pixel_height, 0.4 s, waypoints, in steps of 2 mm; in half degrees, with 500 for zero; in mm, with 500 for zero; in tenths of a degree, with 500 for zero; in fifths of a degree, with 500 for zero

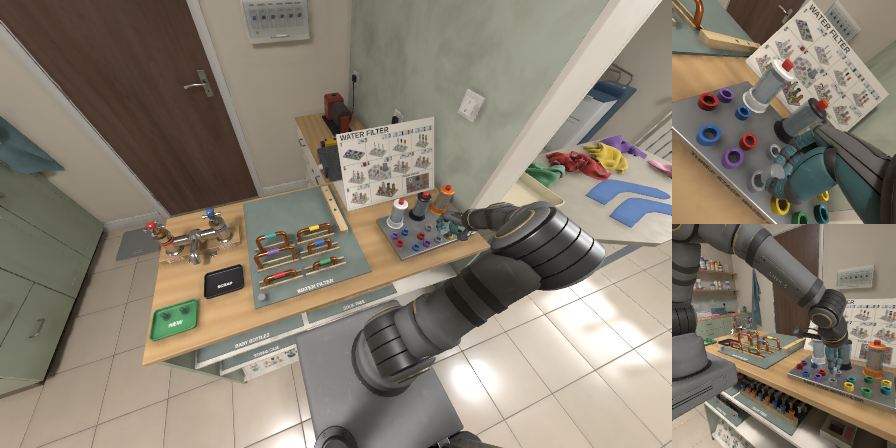R 370 618 467, 0 100 0, -33 0 94, 15, tips 13 25 104, 18 53 105, 3 51 105. Base. Head -19 51. Camera 1546, 0 78 63, 100 0 0

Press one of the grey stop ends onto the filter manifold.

R442230464500500500486t500510497i500495498m501496498 B500500500
